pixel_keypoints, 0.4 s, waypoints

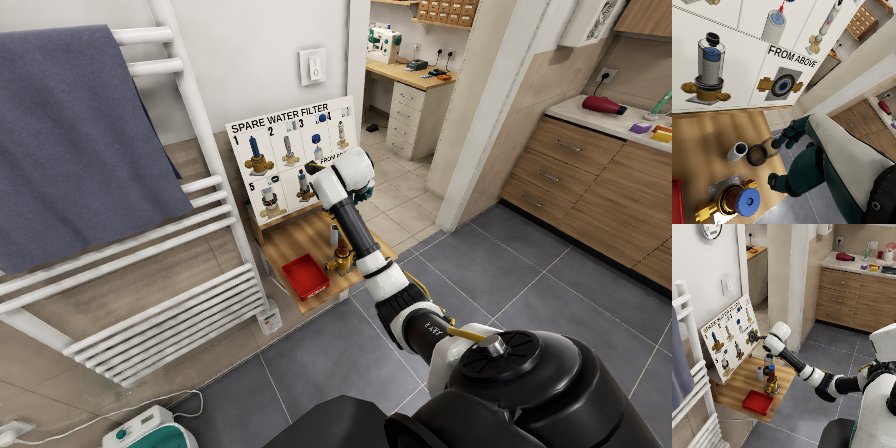R 44 -50 765, -2 72 70, 23 -67 70, 46, tips 15 15 125, 24 76 125, 6 76 125, -9 40 66, -21 39 60. Base. Head -35 43. Camera 684, 1 -72 -69

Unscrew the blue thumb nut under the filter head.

R510438458501499472515485453t500502500i500500500m500500499l500500501 B500500500
